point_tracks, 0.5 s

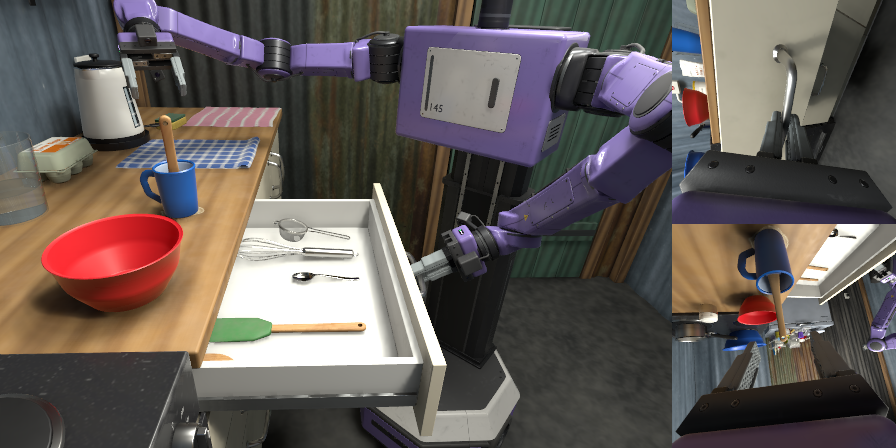R -322 -248 731, 38 84 -39, 89 -20 42, 70. L 163 98 801, -89 42 18, 46 78 43, 12. Camera 495, 2 -88 -47
0: (145.0, 42.6, 0.779)
1: (130.2, 87.8, 0.712)
2: (183.4, 84.9, 0.750)
10: (474.4, 247.4, 0.779)
11: (420.0, 278.1, 0.808)
12: (414.2, 266.6, 0.794)

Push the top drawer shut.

0: (143.3, 43.9, 0.779)
1: (128.4, 89.2, 0.713)
2: (181.7, 86.1, 0.751)
10: (404.9, 248.6, 0.772)
11: (351.1, 277.3, 0.797)
12: (346.6, 269.8, 0.789)
